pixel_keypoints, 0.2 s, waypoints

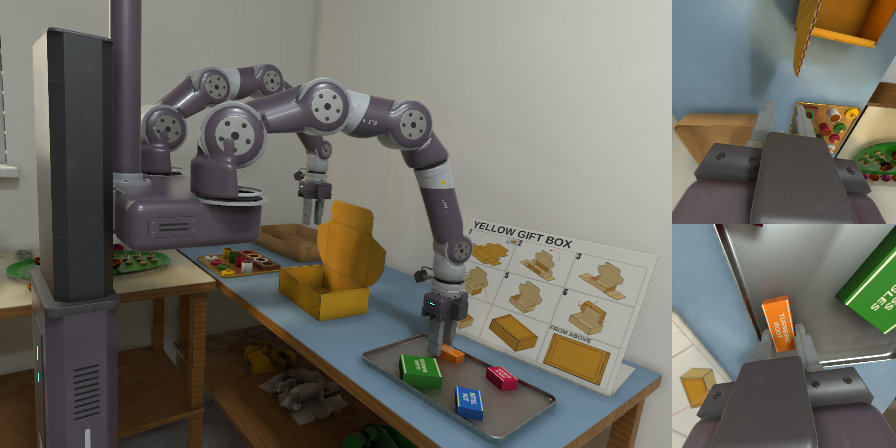R 226 265 951, -7 98 19, -77 7 -63, 32. L -76 -10 1391, -10 98 17, -84 1 -55, 29. Base. Camera 435, 9 -98 -18

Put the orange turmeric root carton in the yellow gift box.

R609602500609676498596684502 L479437500 B500500500
